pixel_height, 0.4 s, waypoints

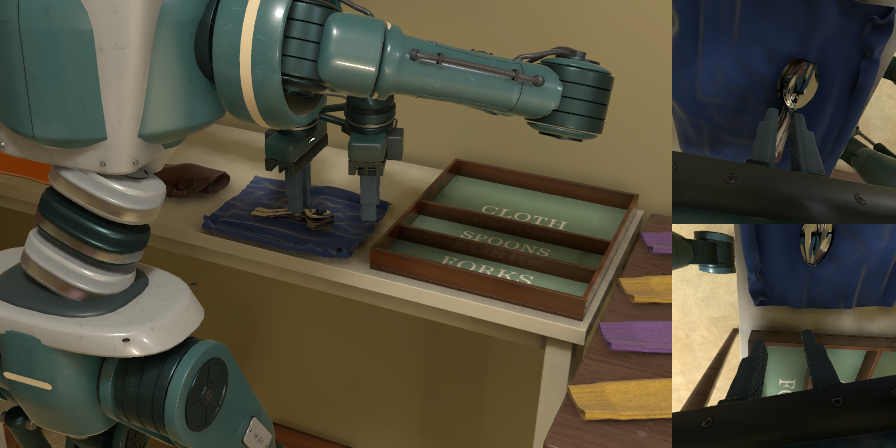R 55 639 1279, 3 100 5, 14 -5 99, 36. L -49 677 1363, 2 100 6, -43 6 -90, 13. Base. Camera 719, 0 46 89, 100 -1 0

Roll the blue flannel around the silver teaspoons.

L297195051500500500500 B500500500
